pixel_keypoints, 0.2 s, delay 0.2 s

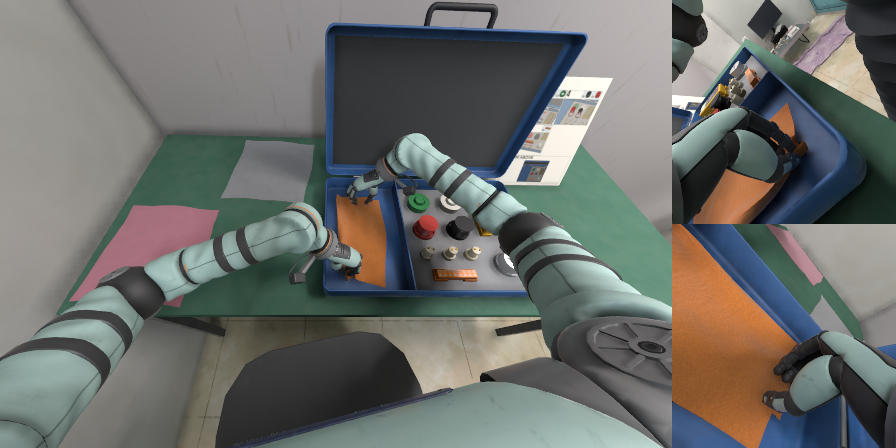R 74 -68 668, -3 53 85, -100 -2 -3, 21, tips 12 22 104, 17 55 105, 3 55 105. L 22 114 545, -3 53 84, -100 -2 -2, 0, tips 16 -36 102, 19 -49 105, 4 -43 106. Base. Head -12 49. Camera 1324, 3 -53 -85

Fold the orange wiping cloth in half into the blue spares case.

R525421504528465503512464503t501501501i501501501m500500500 L512536500t500478488i498516493m500512493 B500500500
